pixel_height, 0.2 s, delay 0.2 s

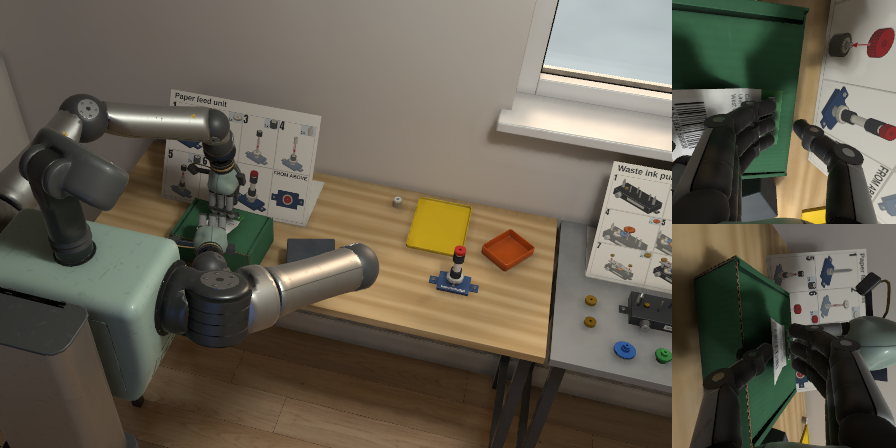R -277 1306 1334, -13 37 92, 14 -91 39, 18, tips 0 -21 145, 23 14 147, 0 15 147, -23 15 146. L -241 1325 1438, 4 99 12, 33 -13 94, 19, tips 0 20 145, 23 -18 147, 0 -18 147, -23 -18 147. Base. Camera 1430, 2 69 72, 100 -2 0

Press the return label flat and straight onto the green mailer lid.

R209228123500500500497t500504500i500500500m500500500r500500500 L230208093501500500505t500500501i500494502m500494502r500494502 B500500500
